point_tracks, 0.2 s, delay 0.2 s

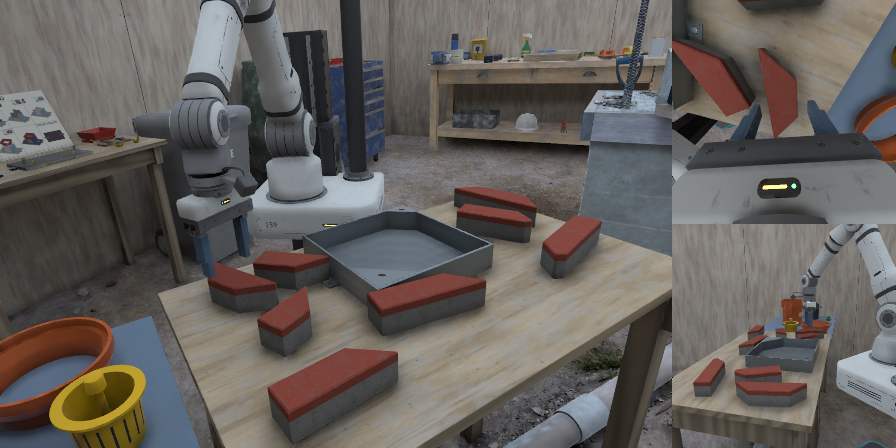R -182 59 736, 8 91 40, -58 37 -73, 66. Base. Camera 416, -7 -92 -39
0: (212.5, 190.3, 0.688)
1: (244.7, 247.7, 0.768)
2: (205.3, 269.7, 0.705)
base: (0.000, 0.000, 0.000)

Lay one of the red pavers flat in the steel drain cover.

0: (214.1, 195.6, 0.693)
1: (245.9, 252.1, 0.773)
2: (206.9, 274.4, 0.709)
